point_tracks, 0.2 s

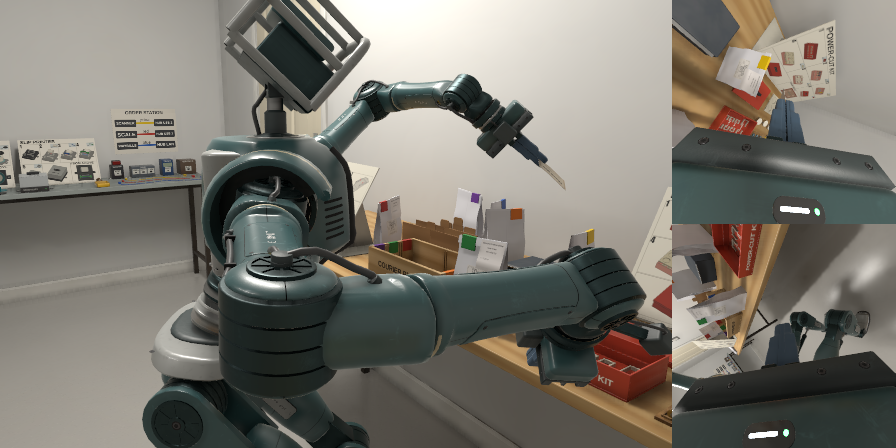R 258 170 635, 8 53 84, -7 85 -53, 0. L 417 -132 1015, 77 64 2, 58 -68 -46, 0. Base. Camera 435, 0 -97 -22
0: (566.1, 321.6, 0.534)
1: (535.2, 347.9, 0.640)
2: (537.4, 363.3, 0.630)
10: (494.1, 120.5, 1.013)
11: (542.4, 154.8, 1.011)
12: (534.9, 162.0, 1.020)
base: (0.000, 0.000, 0.000)

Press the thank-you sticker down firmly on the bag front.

0: (565.8, 321.0, 0.535)
1: (535.0, 347.5, 0.641)
2: (537.2, 362.9, 0.630)
10: (493.9, 120.6, 1.013)
11: (542.2, 154.7, 1.011)
12: (534.7, 162.0, 1.020)
base: (-0.019, 0.014, -0.011)
